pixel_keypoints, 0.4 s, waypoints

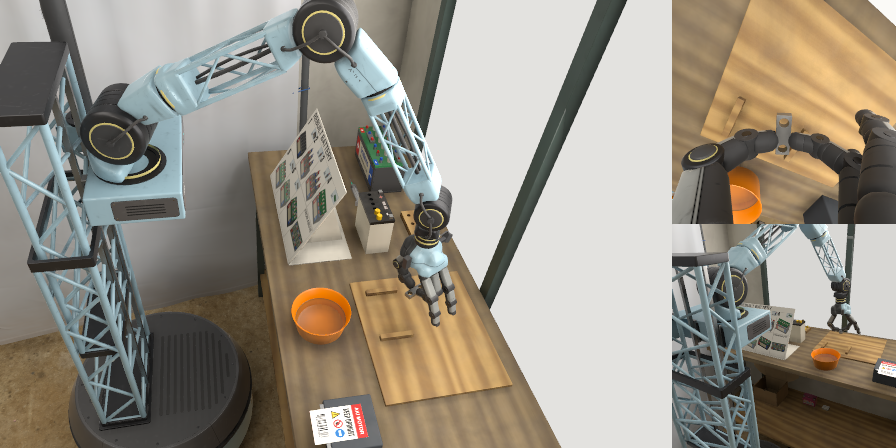R 206 173 1394, -5 76 65, 63 53 -57, 12, tips 0 -19 158, 30 100 174, 0 16 160, -30 100 173. Base. Camera 1168, 8 -73 -68

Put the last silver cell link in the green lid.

R577469544567518539573523546t500503499i500500500m500495498r500500500 B500500500
